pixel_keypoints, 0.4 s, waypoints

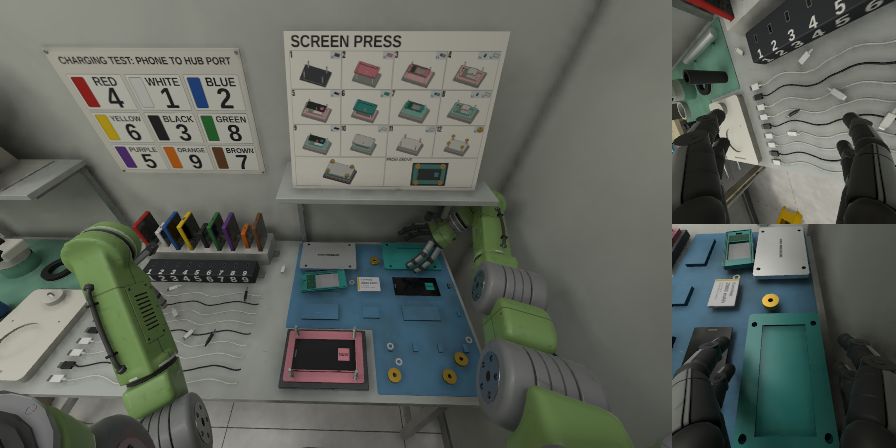R 235 84 803, -70 52 49, 2 -67 74, 121, tips 18 -68 147, 18 69 147, -18 68 147, -18 -69 147. L -490 167 585, -47 49 74, 81 57 13, 126, tips 18 74 147, 18 -74 146, -18 -74 146, -18 74 147. Base. Camera 649, 0 -74 -68

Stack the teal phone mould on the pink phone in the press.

R604513511575565515566519505r500501500 L284579501t500500500i500500500m500500500r500500500 B500500500
